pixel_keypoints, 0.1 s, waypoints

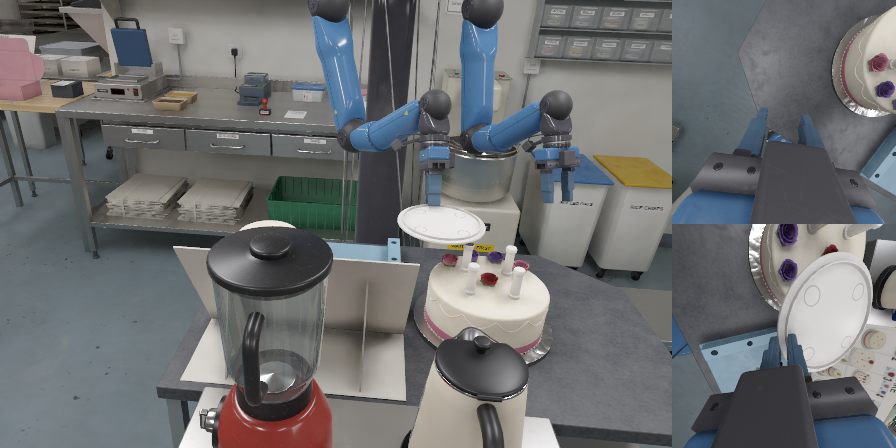R 227 -53 1197, -2 100 3, 5 3 -100, 13. L 550 -66 1267, 7 99 11, -96 10 -27, 46. Base. Camera 696, 3 -90 -44

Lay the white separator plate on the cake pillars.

R639405447637485442641486452 L719386500708461501730457500 B500500500
